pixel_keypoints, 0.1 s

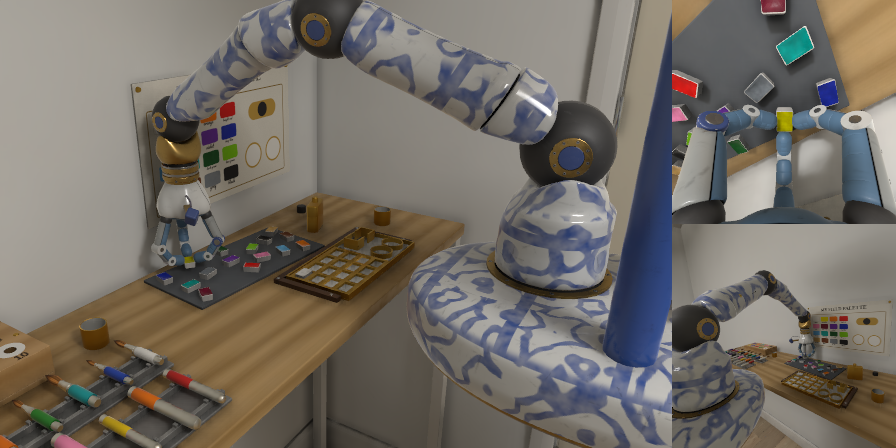R -259 64 1046, -1 93 37, -99 -6 13, 18, tips 0 -17 133, 16 10 133, -13 7 132. Base. Camera 474, 1 -93 -37

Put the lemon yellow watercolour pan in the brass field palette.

R360448497371545497360544498t500503499i496498498m502499499
